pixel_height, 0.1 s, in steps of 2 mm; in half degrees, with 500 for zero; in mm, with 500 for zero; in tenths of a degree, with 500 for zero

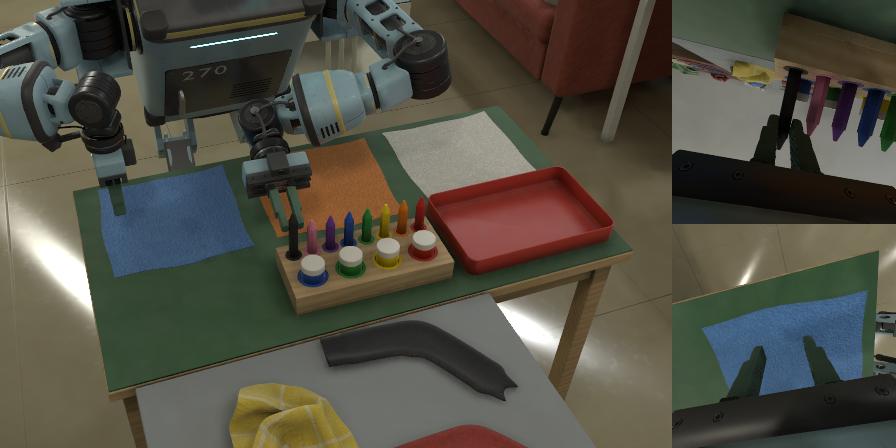R -378 900 1071, 0 100 0, -34 0 94, 46. L -62 862 972, 29 31 -91, 95 1 31, 15. Base. Camera 1731, 1 67 75, 100 -1 0

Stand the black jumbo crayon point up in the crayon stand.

L291223431500500500495 B500500500
